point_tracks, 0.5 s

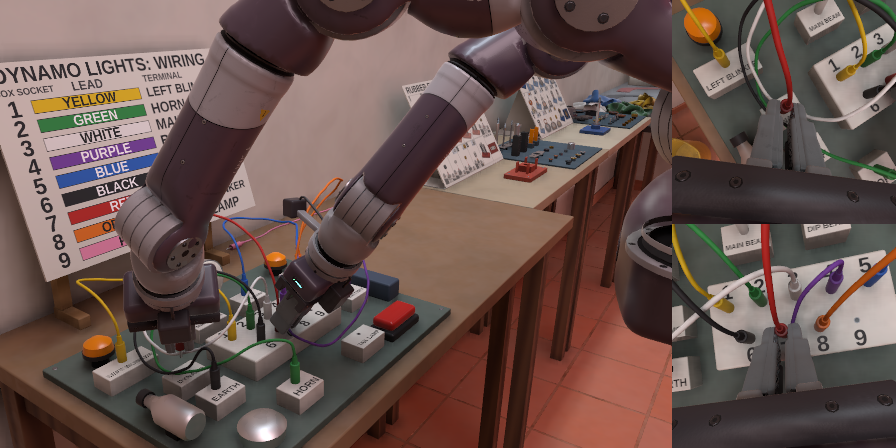R -68 129 824, -47 66 59, 59 -27 77, 10. L -188 136 723, -14 59 79, 97 -8 23, 10. Base. Camera 468, 0 -94 -34
0: (325.6, 262.9, 0.753)
1: (277.9, 321.8, 0.812)
2: (292.3, 313.2, 0.835)
10: (170.2, 285.3, 0.628)
11: (190.9, 334.8, 0.727)
12: (165.1, 338.0, 0.720)
base: (0.000, 0.000, 0.000)

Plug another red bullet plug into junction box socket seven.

0: (325.8, 262.1, 0.752)
1: (280.1, 319.4, 0.815)
2: (289.6, 313.7, 0.830)
10: (170.7, 301.4, 0.618)
11: (187.5, 349.9, 0.716)
12: (170.1, 352.2, 0.711)
